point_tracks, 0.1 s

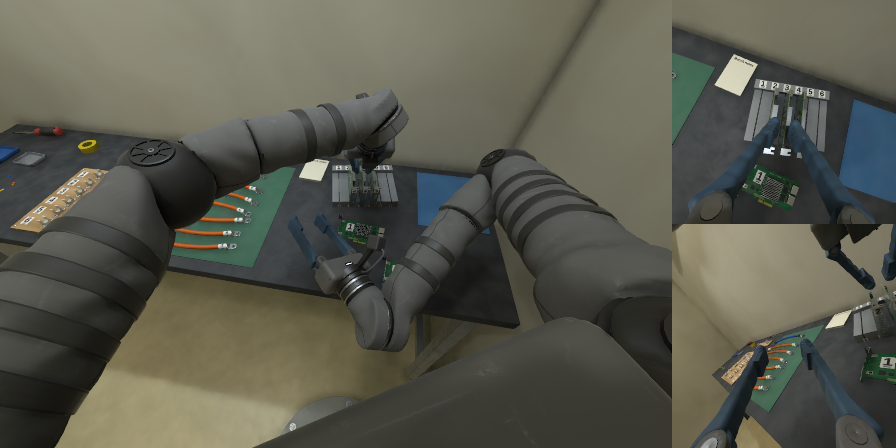R -60 -1 572, -53 -65 53, 76 -10 64, 51. L 70 -151 705, -1 12 99, 100 0 1, 14. Camera 572, 0 -64 -77
0: (337.4, 263.8, 0.508)
1: (292.6, 224.1, 0.549)
2: (320.4, 220.9, 0.595)
10: (367.6, 147.6, 0.586)
11: (368.1, 165.6, 0.706)
12: (355.2, 165.6, 0.705)

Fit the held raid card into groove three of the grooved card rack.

0: (337.4, 264.0, 0.508)
1: (292.7, 224.1, 0.549)
2: (320.5, 220.9, 0.595)
10: (368.9, 135.4, 0.563)
11: (377.0, 156.2, 0.683)
12: (348.0, 156.2, 0.682)
